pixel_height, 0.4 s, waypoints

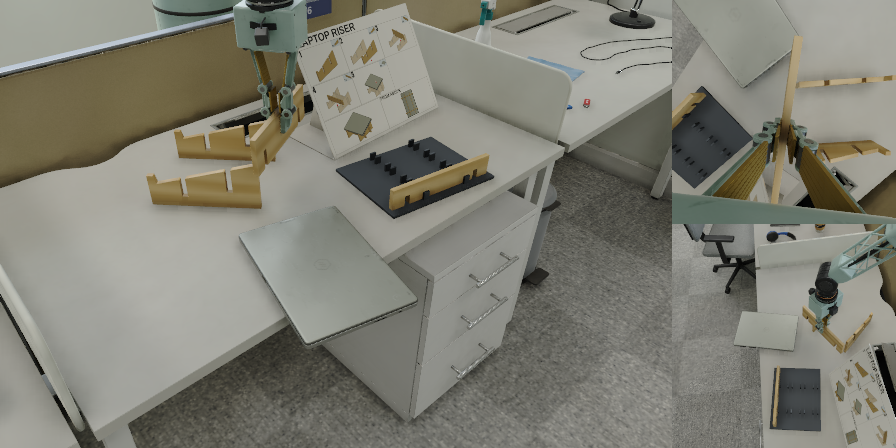R -118 545 1076, 2 100 -1, -96 2 28, 11. Camera 718, 0 61 79, 100 0 0

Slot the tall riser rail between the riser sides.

R239110182501479502489
